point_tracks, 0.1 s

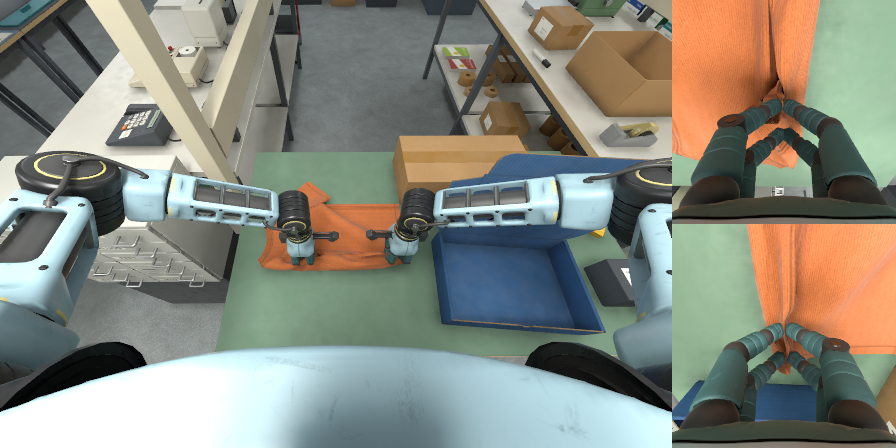R 161 82 679, -1 50 87, 0 -87 50, 0, tips 18 -7 132, 19 9 133, -19 11 132, -19 -6 132. L -84 86 682, 0 49 87, 0 87 -49, 0, tips 18 5 133, 19 -10 133, -19 -5 131, -19 5 131. Base. Head 0 60. Camera 690, 0 -50 -87
0: (404.4, 232.8, 0.575)
1: (393.9, 256.2, 0.674)
2: (393.1, 249.5, 0.684)
3: (0.018, -0.007, 0.132)
4: (0.019, 0.009, 0.133)
5: (-0.019, 0.011, 0.132)
6: (-0.019, -0.006, 0.132)
10: (298.9, 234.4, 0.577)
11: (304.4, 257.3, 0.677)
12: (304.9, 250.6, 0.686)
13: (0.018, 0.005, 0.133)
14: (0.019, -0.010, 0.133)
15: (-0.019, -0.005, 0.131)
16: (-0.019, 0.005, 0.131)
base: (0.000, 0.000, 0.000)
head: (0.000, 1.050)

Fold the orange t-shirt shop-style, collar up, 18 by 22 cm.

0: (407.0, 238.6, 0.566)
1: (396.0, 261.5, 0.665)
2: (395.1, 254.6, 0.675)
3: (0.018, 0.020, 0.115)
4: (0.019, -0.030, 0.105)
5: (-0.019, -0.027, 0.106)
6: (-0.019, 0.029, 0.105)
10: (297.8, 240.8, 0.564)
11: (303.5, 263.4, 0.663)
12: (304.0, 256.4, 0.673)
13: (0.018, -0.022, 0.115)
14: (0.019, 0.029, 0.105)
15: (-0.019, 0.030, 0.105)
16: (-0.019, -0.030, 0.105)
head: (-0.002, 1.049)
